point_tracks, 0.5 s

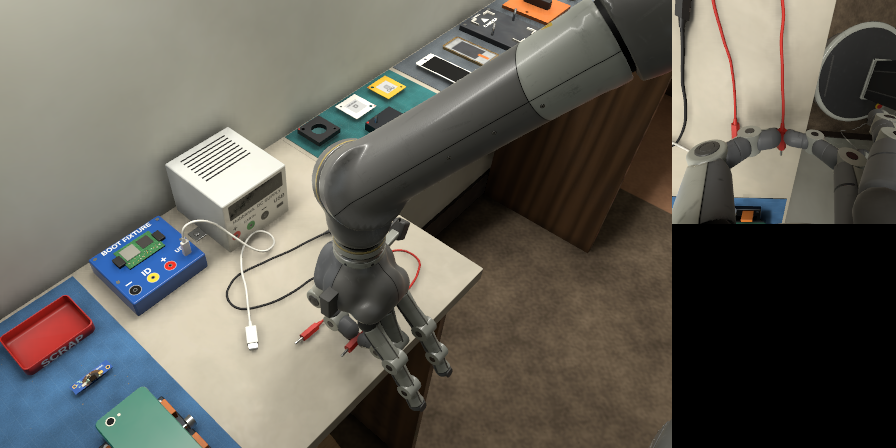R 31 155 829, 3 71 70, 78 43 -46, 3, tips 0 -16 158, 30 112 166, 0 10 160, -30 112 167. Camera 754, 0 -68 -74
0: (358.2, 280.9, 0.745)
1: (351.5, 334.2, 0.834)
2: (364.9, 342.8, 0.824)
3: (0.000, -0.016, 0.158)
4: (0.030, 0.112, 0.166)
5: (0.000, 0.010, 0.160)
6: (-0.030, 0.112, 0.167)

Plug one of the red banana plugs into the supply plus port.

0: (358.4, 279.4, 0.745)
1: (349.6, 331.1, 0.836)
2: (360.8, 339.6, 0.826)
3: (0.000, -0.007, 0.153)
4: (0.030, 0.103, 0.172)
5: (0.000, -0.006, 0.151)
6: (-0.030, 0.104, 0.171)
